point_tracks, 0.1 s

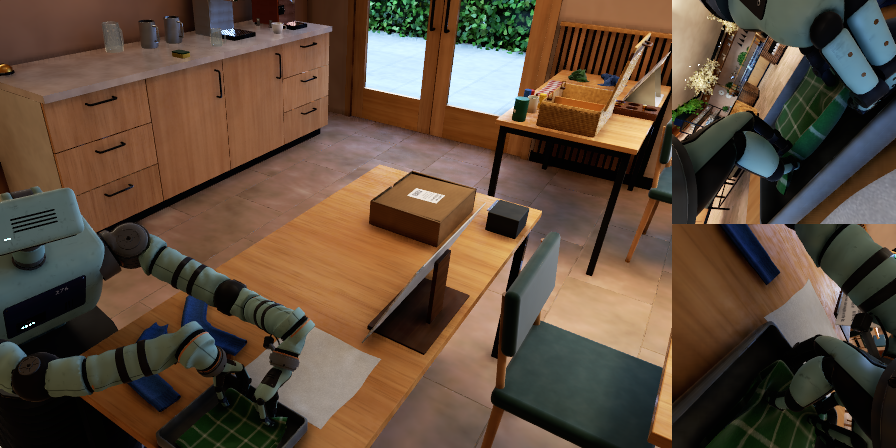R -230 385 1196, 5 97 26, 61 -23 76, 33, tips 8 18 104, 18 68 105, 4 60 105. L -144 418 1147, 4 96 26, 52 -25 82, 0, tips 14 -27 104, 18 -39 104, 3 -38 105. Base. Camera 968, 2 -87 -50
0: (225.9, 347.7, 1.165)
1: (221.9, 402.5, 1.176)
2: (240.0, 391.2, 1.216)
3: (0.008, 0.018, 0.104)
4: (0.018, 0.068, 0.105)
5: (0.004, 0.060, 0.105)
10: (262.7, 369.3, 1.115)
11: (270.1, 417.2, 1.155)
12: (264.2, 422.3, 1.138)
13: (0.014, -0.027, 0.104)
14: (0.018, -0.039, 0.104)
15: (0.003, -0.038, 0.105)
base: (0.000, 0.000, 0.000)

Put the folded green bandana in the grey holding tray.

0: (225.9, 347.7, 1.165)
1: (222.0, 402.5, 1.176)
2: (240.0, 391.2, 1.216)
4: (0.018, 0.067, 0.105)
10: (262.7, 369.3, 1.115)
11: (271.7, 415.8, 1.160)
12: (262.4, 423.8, 1.134)
13: (0.009, -0.017, 0.104)
14: (0.017, -0.047, 0.106)
15: (0.003, -0.047, 0.106)
